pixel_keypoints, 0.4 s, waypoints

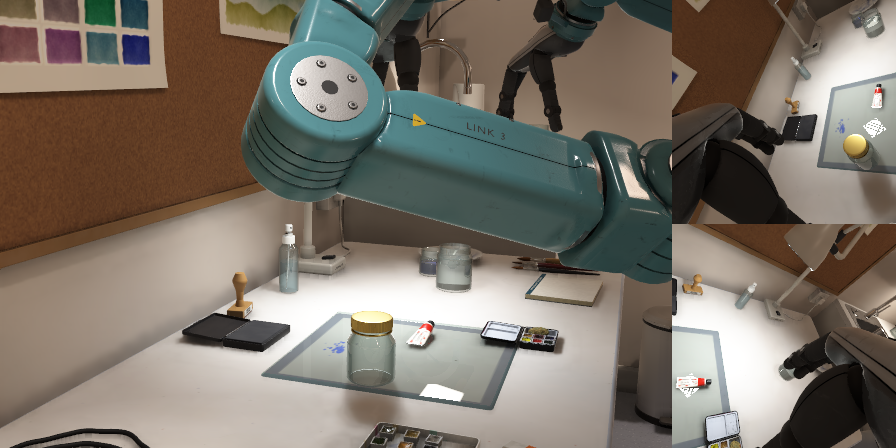R 276 -148 1139, -1 98 18, -41 -17 89, 96, tips 15 -12 123, 21 106 124, 4 106 125. L 55 -110 880, -1 98 18, 41 17 -89, 96, tips 15 12 123, 21 -106 124, 4 -106 125. Camera 424, 1 -98 -18

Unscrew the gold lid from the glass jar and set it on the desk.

R695229503712361502664353499t500510503i500494502m500496501 L550196507568366511529356503t500490501i500510501m500511500
